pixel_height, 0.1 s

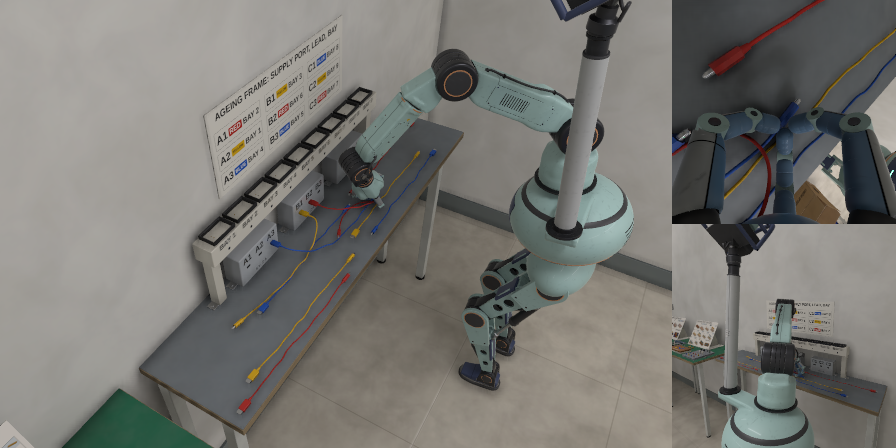R 123 1165 1347, 27 85 45, 96 -25 -11, 8, tips 0 -13 133, 12 7 133, -6 5 133. Base. Camera 1178, 0 69 72, 100 0 0

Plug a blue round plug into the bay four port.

R374193024500500500492t500506496i493497496m505495494 B500500500
